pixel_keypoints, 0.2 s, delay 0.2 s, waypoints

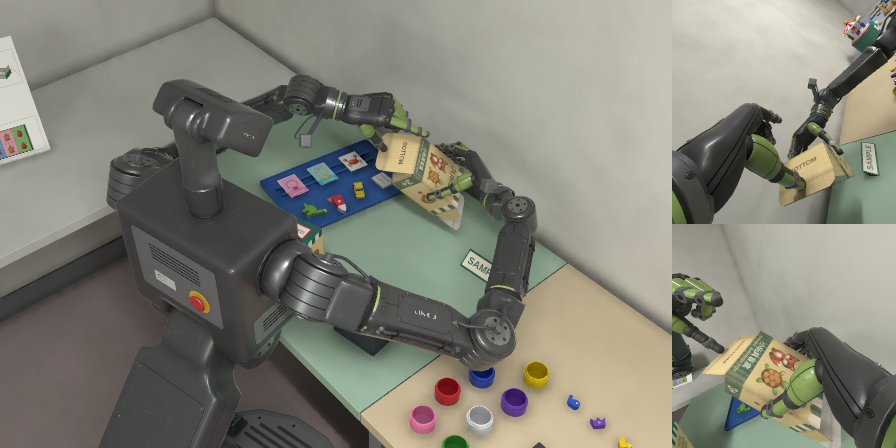R 212 -113 1801, -83 1 56, 22 -91 35, 96, tips 15 -14 122, 20 98 125, 4 96 125, -13 95 121, -27 94 107. L 135 -169 1726, 69 48 55, -69 19 70, 68, tips 15 9 124, 15 -104 124, 6 -44 74, -10 -41 66, -21 -39 60. Base. Camera 1396, -2 -72 -69

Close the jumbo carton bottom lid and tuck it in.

R651414500595450501603387498t497507501i500490501m500495500r500498500l499497501 L526333509548389510583372507t501502499i500500500m500500500r500500500l500500499 B500500500
